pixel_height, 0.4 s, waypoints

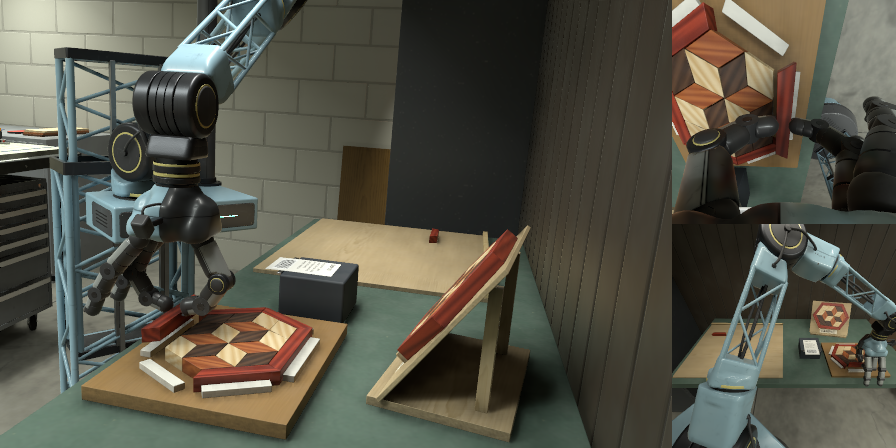R -201 296 747, 0 100 0, -97 0 23, 12, tips 0 -19 158, 30 108 169, 0 16 160, -30 108 169. Base. Camera 361, 1 21 98, 100 -6 0

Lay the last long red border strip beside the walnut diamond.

R178312061500500500488t500503498i500500500m500496498r500500500 B500500500
